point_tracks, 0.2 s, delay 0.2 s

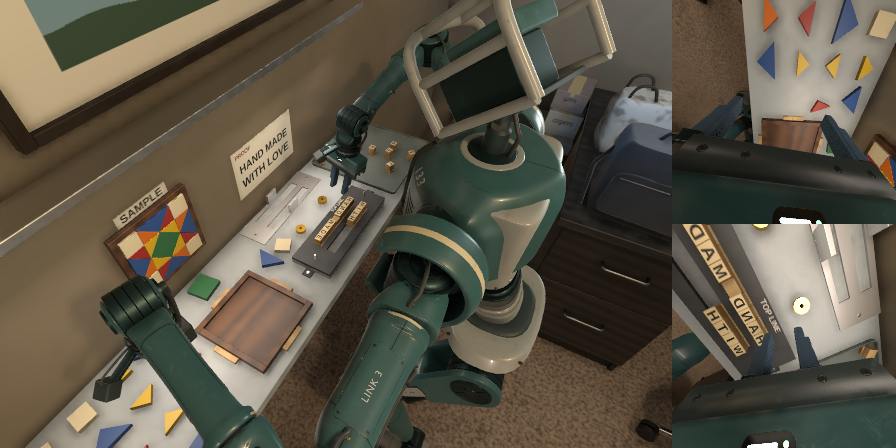R 9 -105 1097, -14 66 74, -75 -56 36, 29. L -251 243 649, 0 68 73, -77 -47 43, 110. Base. Camera 802, -1 -68 -73
0: (345.2, 150.1, 1.009)
1: (345.1, 189.4, 1.089)
2: (331.7, 180.2, 1.106)
10: (156.9, 337.7, 0.561)
11: (157.7, 348.2, 0.677)
12: (206.4, 398.2, 0.621)
base: (0.000, 0.000, 0.000)

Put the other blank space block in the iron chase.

0: (337.7, 128.6, 1.085)
1: (330.3, 166.6, 1.162)
2: (320.8, 155.6, 1.181)
10: (156.9, 337.7, 0.561)
11: (157.7, 348.3, 0.677)
12: (206.4, 398.3, 0.621)
